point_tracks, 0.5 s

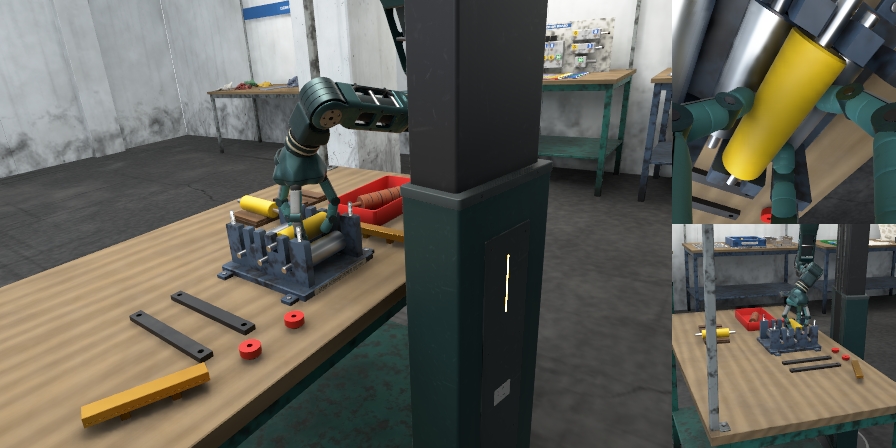R -55 8 893, 9 93 36, 76 17 -62, 51, tips 0 -33 153, 30 17 154, -30 17 153. Base. Camera 411, -9 -93 -36
0: (298.6, 165.4, 0.850)
1: (292.7, 224.1, 0.915)
2: (320.0, 230.7, 0.871)
3: (0.000, -0.033, 0.153)
4: (0.030, 0.017, 0.154)
5: (-0.030, 0.017, 0.153)
base: (0.000, 0.000, 0.000)

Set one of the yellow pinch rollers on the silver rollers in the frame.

0: (299.2, 168.7, 0.852)
1: (295.7, 227.7, 0.913)
2: (317.6, 233.1, 0.878)
3: (0.000, -0.004, 0.140)
4: (0.024, 0.014, 0.151)
5: (-0.024, 0.014, 0.151)
